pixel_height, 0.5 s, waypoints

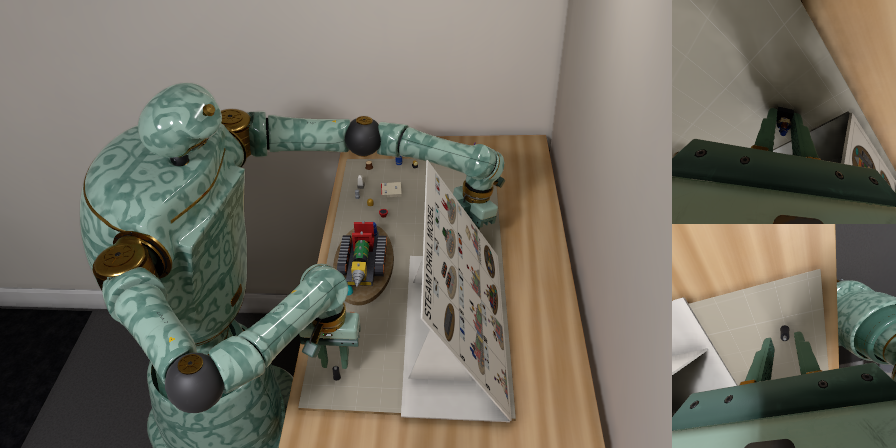R -110 1087 873, 0 100 -1, -99 0 13, 29. L 208 1126 1253, -16 98 -9, 49 1 -87, 21. Base. Camera 1152, -6 64 76, 100 10 0

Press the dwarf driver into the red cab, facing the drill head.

R334360065500500500501 L453212062499537499479 B500500500
